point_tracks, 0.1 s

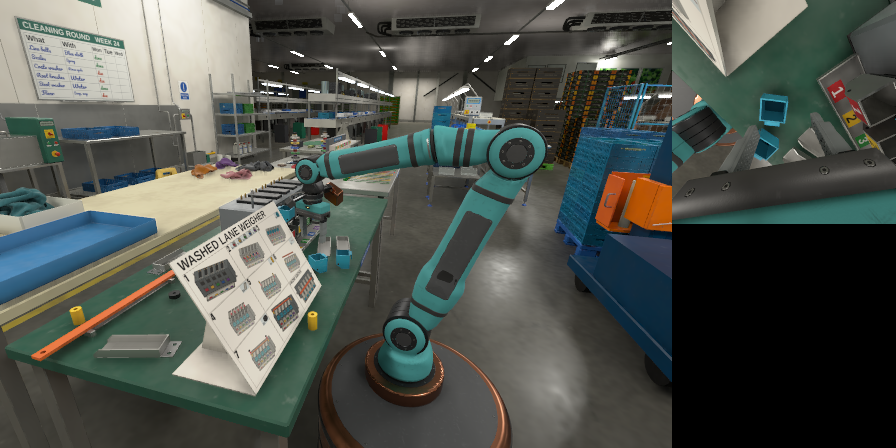R -77 40 1076, -1 93 37, -79 -23 56, 72. Base. Camera 531, 2 -94 -34
0: (311.6, 200.7, 1.032)
1: (322.7, 238.4, 1.050)
2: (302.1, 231.6, 1.101)
base: (0.000, 0.000, 0.000)

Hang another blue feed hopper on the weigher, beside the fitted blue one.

0: (315.6, 208.1, 1.032)
1: (323.2, 247.2, 1.039)
2: (308.6, 237.8, 1.109)
